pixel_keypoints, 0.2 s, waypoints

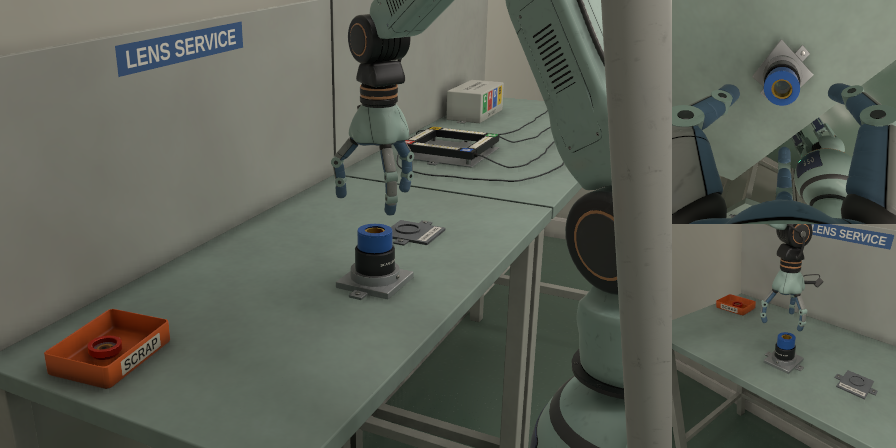R 70 -50 1332, 2 93 36, 96 9 -27, 109, tips 0 -63 147, 55 31 147, -54 32 147. Base. Camera 590, -2 -94 -35

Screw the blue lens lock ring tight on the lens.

R545321484506426485587435483t500500500i500500500m499500500 B500500500
